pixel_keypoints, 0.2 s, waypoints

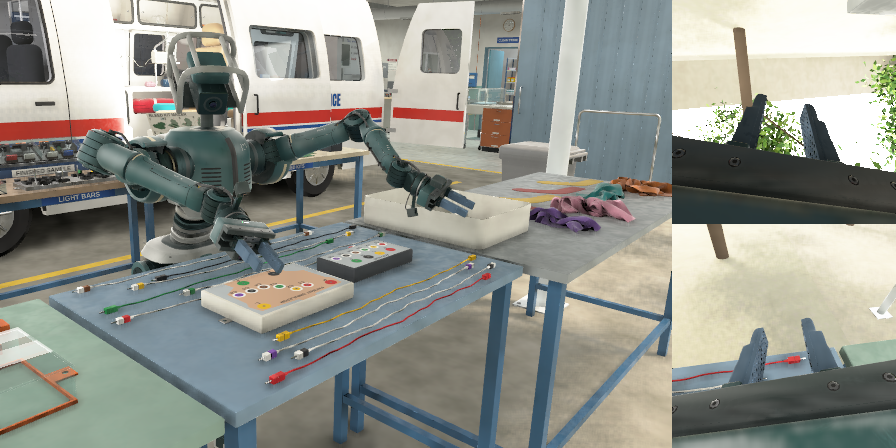R -124 73 1052, 56 52 -65, -71 -10 -70, 38. L 345 -41 1545, 82 46 -34, 54 -45 71, 38. Base. Camera 523, 2 -97 -25

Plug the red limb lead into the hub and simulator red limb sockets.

R410518499447577493419578499 L591454491633480501628493498 B500500500
